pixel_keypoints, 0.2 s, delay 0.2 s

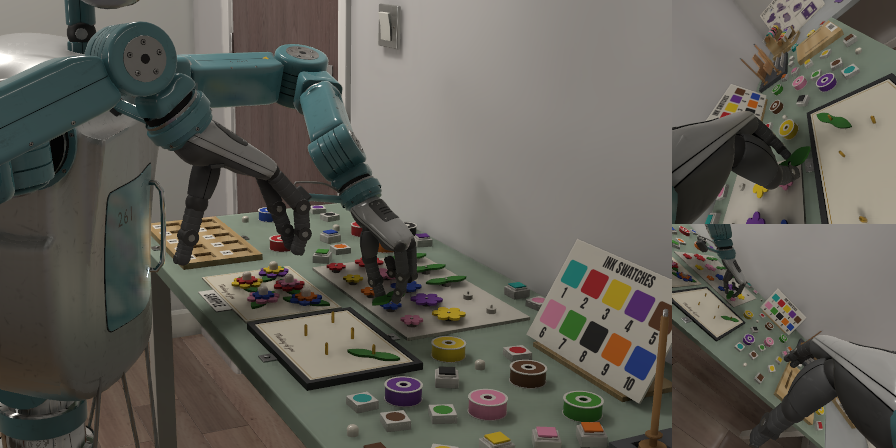R -98 23 1038, 0 96 27, 91 -11 40, 96, tips 15 -12 123, 21 106 124, 4 106 125. L 77 100 1494, 2 97 25, -77 -14 63, 5, tips 15 -32 125, 15 -61 126, 7 -44 72. Base. Camera 564, 0 -96 -27

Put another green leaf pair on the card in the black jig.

R400358500 L505511455501632454514635458t500499500i500501500m500500500
